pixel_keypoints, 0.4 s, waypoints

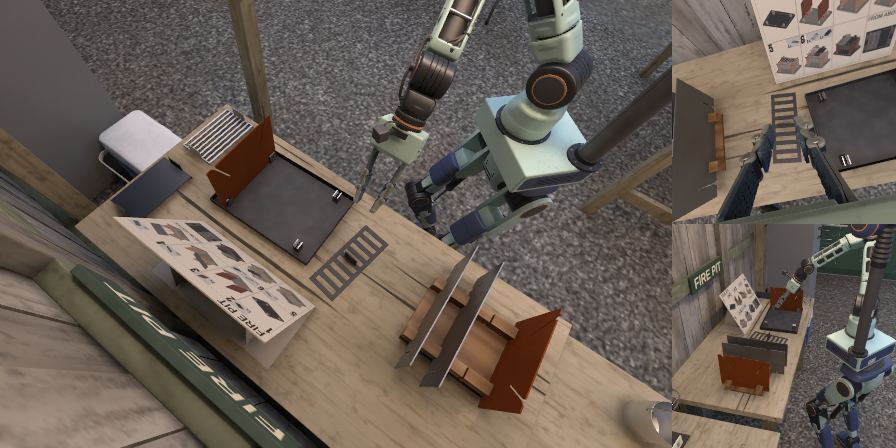R 75 -58 757, -36 76 55, -82 -53 20, 33. Base. Camera 906, 6 -44 -90

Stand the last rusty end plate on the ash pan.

R622451449602527453581508455
